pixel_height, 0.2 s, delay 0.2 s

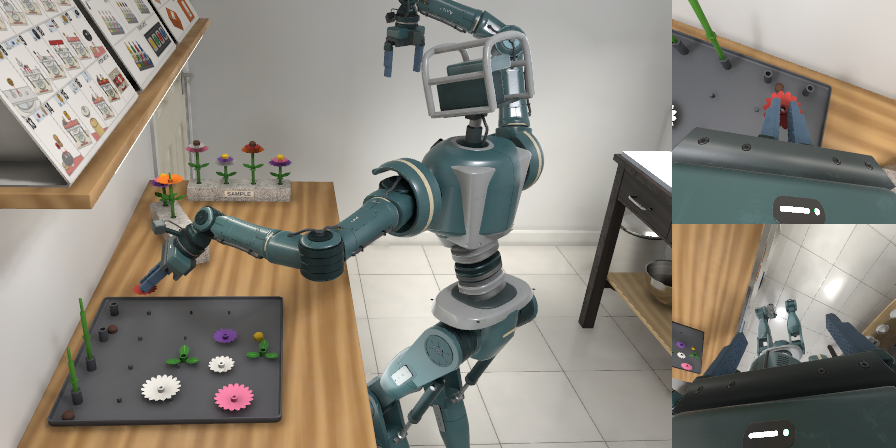R 208 414 1832, 0 100 0, 75 0 66, 110. L -394 776 1220, -71 69 -14, -19 0 98, 12. Base. Camera 899, 2 45 89, 100 -4 0

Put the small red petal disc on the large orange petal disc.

R402069485 L155252146500520500488 B500500500
